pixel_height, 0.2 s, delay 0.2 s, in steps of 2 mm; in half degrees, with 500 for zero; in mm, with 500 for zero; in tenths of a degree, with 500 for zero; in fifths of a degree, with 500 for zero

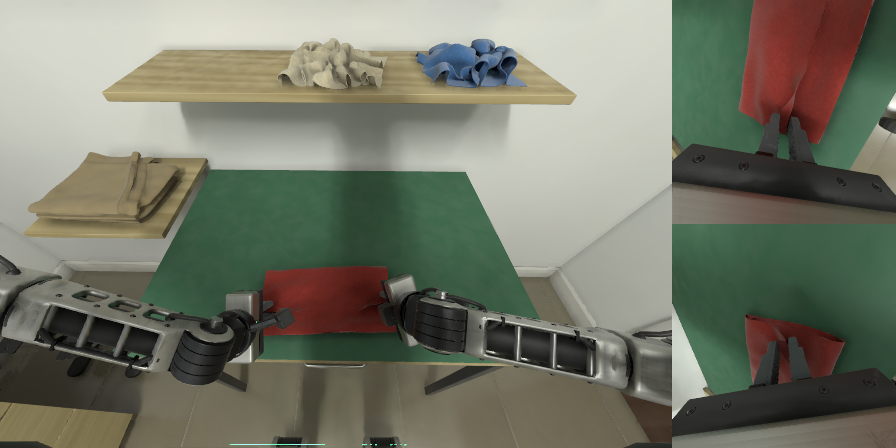R 112 519 222, -13 84 53, 31 54 -79, 14. L -146 521 198, 11 82 56, 4 56 -83, 14. Base. Head 0 50. Camera 1351, 0 77 64, 100 0 0

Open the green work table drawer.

R388307417487500500500 L265319416487500500500
